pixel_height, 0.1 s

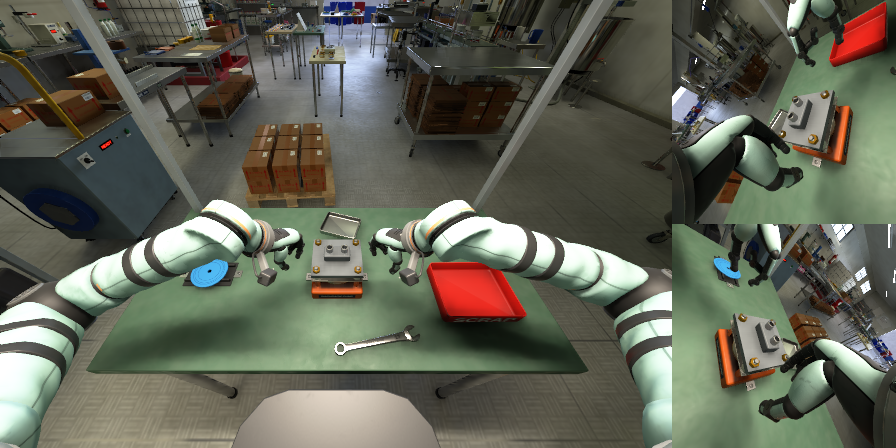R 105 419 285, 1 100 0, -58 1 82, 30, tips 13 10 105, 13 67 105, 5 37 62. L -98 418 284, -1 100 -1, -57 -1 -82, 13, tips 12 -21 104, 13 -57 105, 5 -37 62. Base. Head 0 42. Camera 599, 0 73 69, 100 0 0

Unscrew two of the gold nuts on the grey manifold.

R376260174500462501486t500511500i500493500m500500500 L297261175500538499501t500500500i500500500m500500500 B500500500
